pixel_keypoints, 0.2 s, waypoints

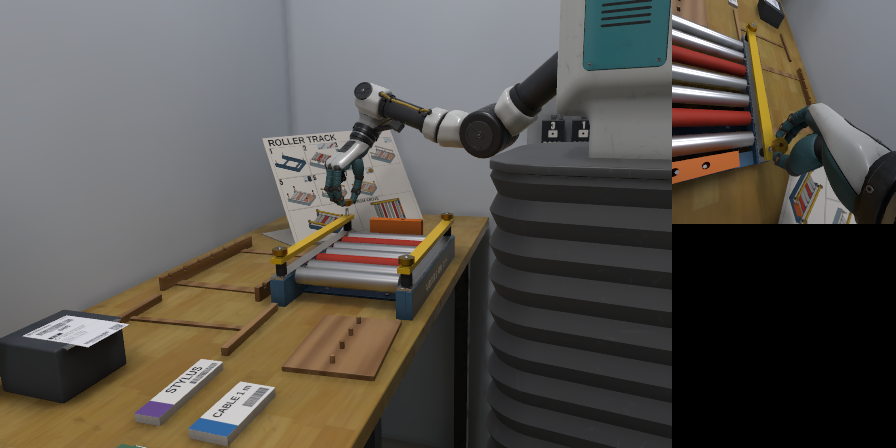R 25 -58 1367, 4 97 23, -84 15 -52, 19, tips 14 29 124, 24 64 125, 6 63 126, -10 43 56, -22 42 51. Base. Camera 380, -4 -97 -22

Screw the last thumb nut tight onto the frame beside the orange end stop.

R508385500513461497505462503t502520493i498489497m500490496r500500500l500500500
